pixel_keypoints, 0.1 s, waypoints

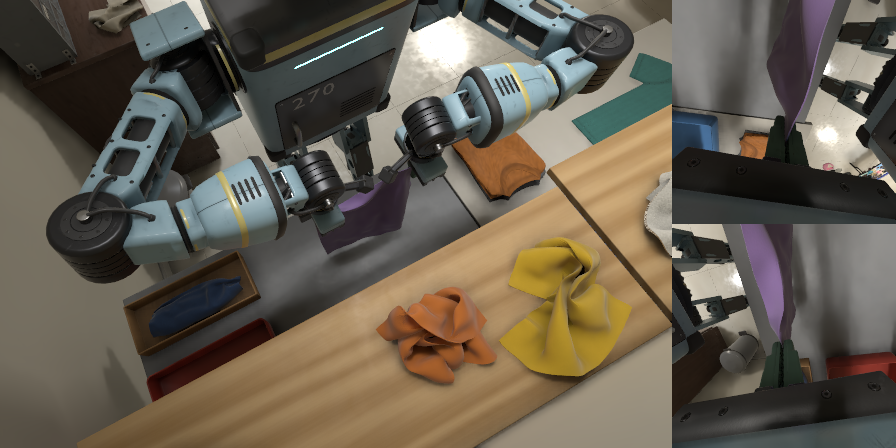R -31 -15 839, -1 25 97, 47 86 -22, 2. L 165 -113 869, 7 22 97, -47 -86 23, 2. Base. Camera 1045, -6 -37 -93

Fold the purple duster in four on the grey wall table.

R485470515483489513490507510 L585396514575421512581438510 B500500500
